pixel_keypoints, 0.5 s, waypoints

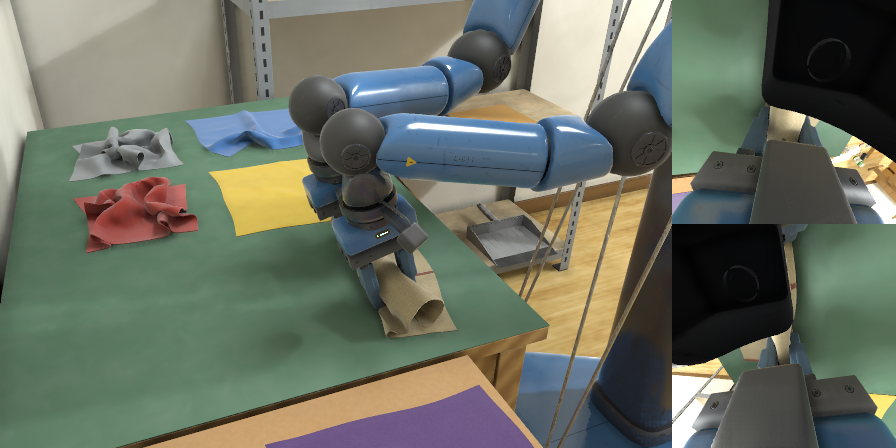R 32 25 922, 25 79 56, -91 39 -15, 19. L 74 85 824, 24 79 56, 91 -38 14, 41. Base. Camera 1312, -2 -86 -50

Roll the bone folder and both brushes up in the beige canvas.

R501423500530517500509531500 L535485500571583499537605501 B500500500
